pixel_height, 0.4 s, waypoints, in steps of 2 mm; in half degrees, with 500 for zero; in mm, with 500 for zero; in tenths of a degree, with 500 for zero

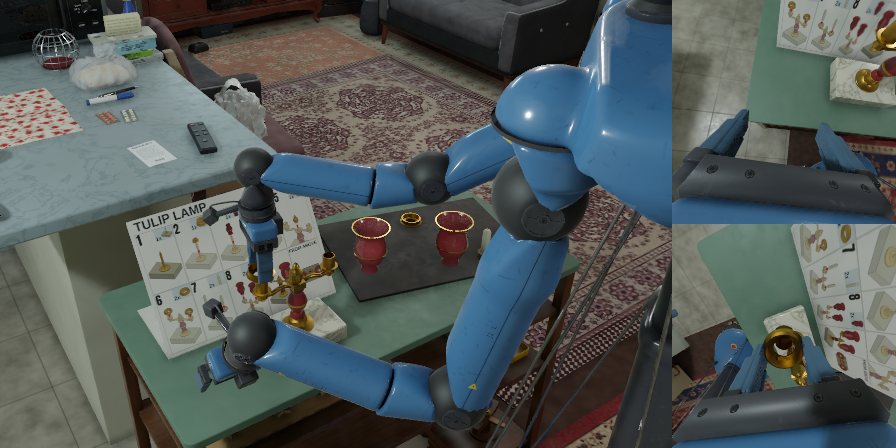R -145 840 1145, 0 100 0, -39 0 92, 50. L -184 904 922, -28 82 51, 86 -2 50, 94. Base. Camera 1783, 0 54 84, 100 0 0

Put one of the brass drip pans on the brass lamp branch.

R260274463500500500490 L229371439500500500500 B500500500
